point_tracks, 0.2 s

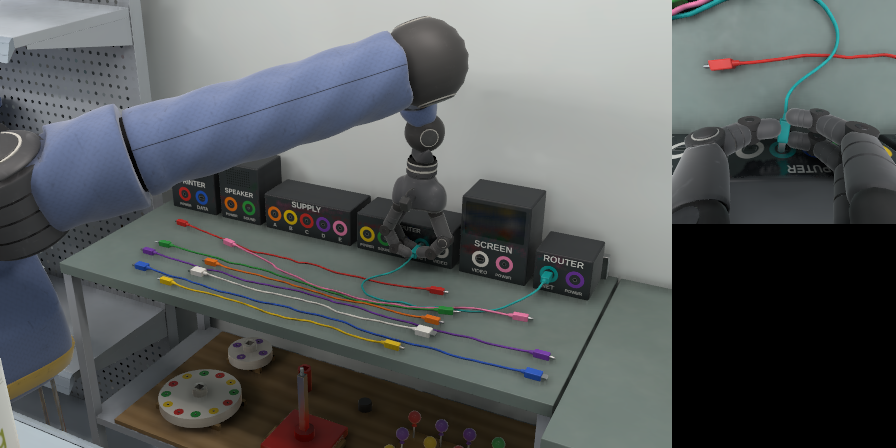R 161 63 1723, -3 90 42, -86 -24 45, 5, tips 0 -15 159, 15 11 160, -15 13 160. Base. Camera 824, -2 -91 -42
0: (418.2, 199.8, 1.672)
1: (419.4, 255.3, 1.718)
2: (408.6, 252.2, 1.729)
3: (0.000, -0.015, 0.159)
4: (0.015, 0.011, 0.160)
5: (-0.015, 0.013, 0.160)
base: (0.000, 0.000, 0.000)

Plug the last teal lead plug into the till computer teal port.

0: (421.6, 195.4, 1.682)
1: (421.3, 250.5, 1.729)
2: (412.5, 248.0, 1.738)
3: (0.000, 0.008, 0.143)
4: (0.015, -0.008, 0.149)
5: (-0.015, -0.007, 0.148)
